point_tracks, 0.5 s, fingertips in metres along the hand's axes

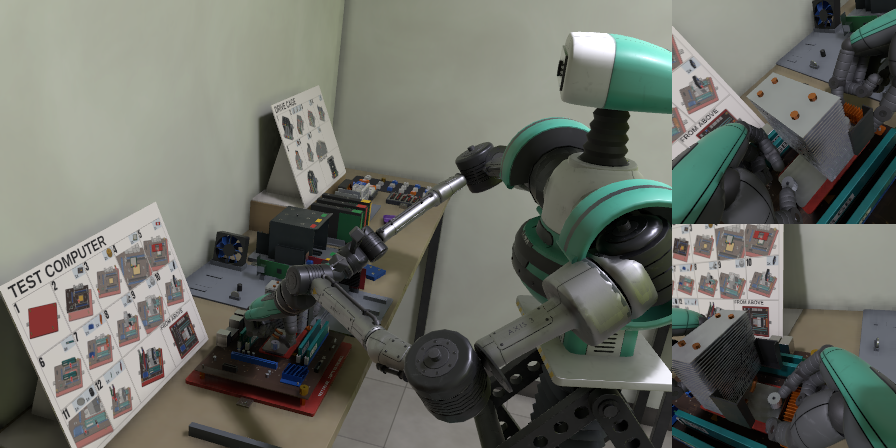R -75 189 1421, -24 88 -40, -97 -19 16, 13, tips 15 28 125, 15 68 126, 6 44 74, -10 40 66, -21 40 59. L -116 223 1319, 0 87 50, 78 31 -54, 10, tips 18 -30 107, 18 -65 108, 7 -44 74, -10 -41 66, -22 -39 60. Base. Camera 1565, 10 -93 -35
0: (313.1, 262.3, 1.469)
1: (306.1, 316.9, 1.418)
2: (290.8, 313.6, 1.423)
3 thumb: (0.015, 0.028, 0.125)
4 index: (0.015, 0.068, 0.126)
5 middle: (0.006, 0.044, 0.074)
6 ring: (-0.010, 0.040, 0.066)
7 little: (-0.021, 0.040, 0.059)
10: (271.6, 288.3, 1.259)
11: (280.1, 343.2, 1.311)
12: (268.7, 336.9, 1.327)
13 thumb: (0.018, -0.030, 0.107)
14 index: (0.018, -0.065, 0.108)
15 middle: (0.007, -0.044, 0.074)
16 ring: (-0.010, -0.041, 0.066)
17 little: (-0.022, -0.039, 0.060)
base: (0.000, 0.000, 0.000)

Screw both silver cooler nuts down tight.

0: (300.6, 263.3, 1.459)
1: (292.5, 318.3, 1.408)
2: (278.3, 315.2, 1.413)
3 thumb: (0.015, 0.029, 0.124)
4 index: (0.015, 0.065, 0.126)
10: (271.7, 288.2, 1.259)
11: (280.2, 343.2, 1.311)
12: (268.7, 336.8, 1.327)
13 thumb: (0.018, -0.029, 0.107)
17 little: (-0.021, -0.039, 0.059)
